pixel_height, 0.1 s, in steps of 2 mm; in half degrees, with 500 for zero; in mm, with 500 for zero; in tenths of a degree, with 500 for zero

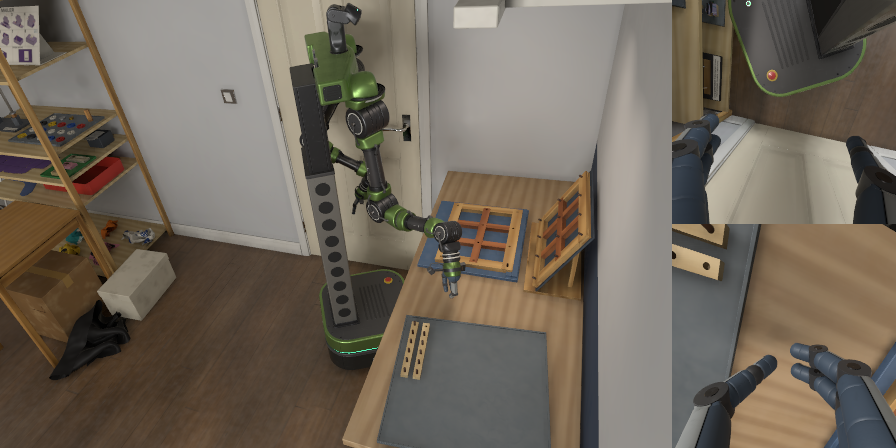R 239 1336 1296, -3 100 4, -10 -4 99, 13, tips 0 -16 146, 12 15 147, -12 14 146. L -40 1521 2088, 7 100 -2, -96 7 27, 126, tips 0 75 145, 12 -74 147, -12 -74 147. Base. Camera 2205, -8 60 80, 99 13 0

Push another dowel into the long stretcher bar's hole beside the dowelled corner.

R435299434498510499500t500500500i500501500m500500500 L366211342
